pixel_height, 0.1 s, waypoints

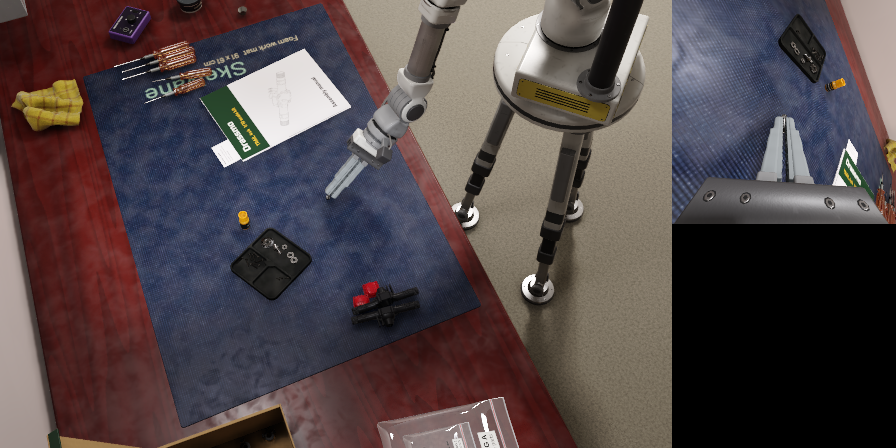R -62 1428 965, -63 66 -40, -77 -57 28, 3. Camera 1456, -3 85 53, 100 4 0

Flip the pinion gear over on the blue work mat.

R332189027550448532497
